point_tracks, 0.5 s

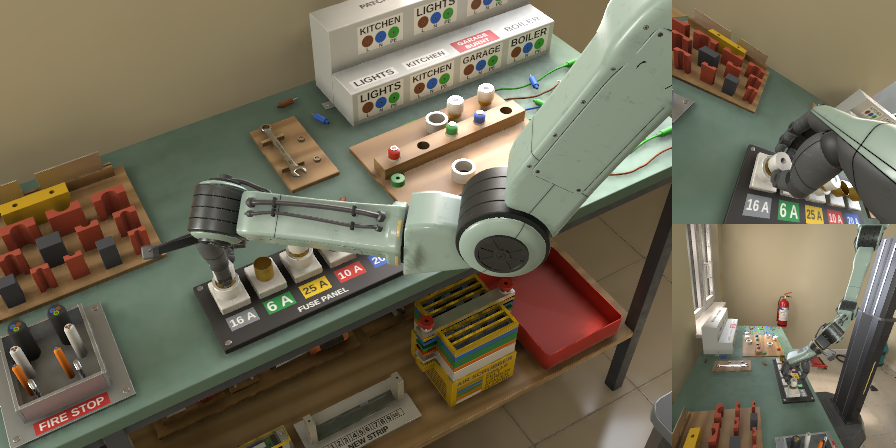R -175 66 1196, 5 70 71, -21 -69 70, 25, tips 19 34 148, 31 78 149, 8 78 149, -13 52 67. Base. Camera 975, -6 -70 -71
0: (209.0, 210.3, 1.111)
1: (223.6, 276.2, 1.181)
2: (220.6, 255.2, 1.212)
3: (0.019, 0.034, 0.148)
4: (0.031, 0.078, 0.149)
5: (0.008, 0.078, 0.149)
6: (-0.013, 0.052, 0.067)
base: (0.000, 0.000, 0.000)

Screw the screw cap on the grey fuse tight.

0: (207.6, 210.1, 1.112)
1: (216.5, 271.9, 1.189)
2: (226.7, 258.5, 1.207)
3: (0.022, 0.053, 0.143)
4: (0.029, 0.069, 0.147)
5: (0.008, 0.071, 0.147)
